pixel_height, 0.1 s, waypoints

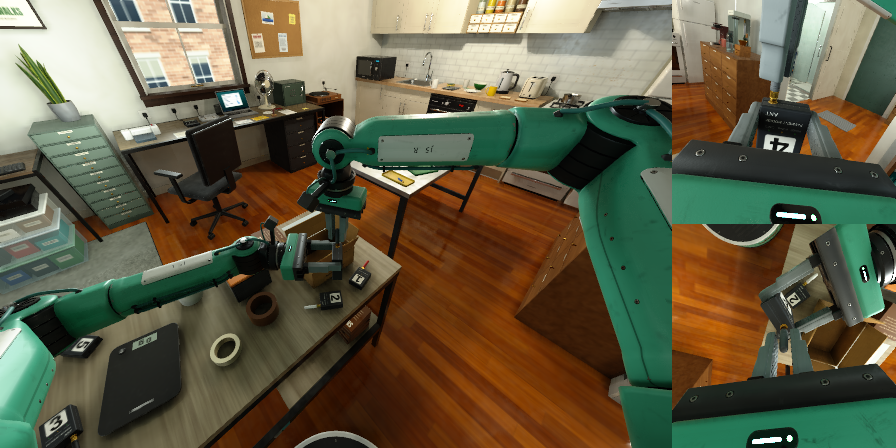R 3 347 374, 2 100 0, -94 2 35, 16. L 0 403 358, 100 -1 -1, -1 0 -100, 54. Base. Head 0 40. Camera 709, 0 65 76, 100 0 0

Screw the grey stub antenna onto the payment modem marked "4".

R337233362498390501500 L335255306500500500491 B500500500 E501500
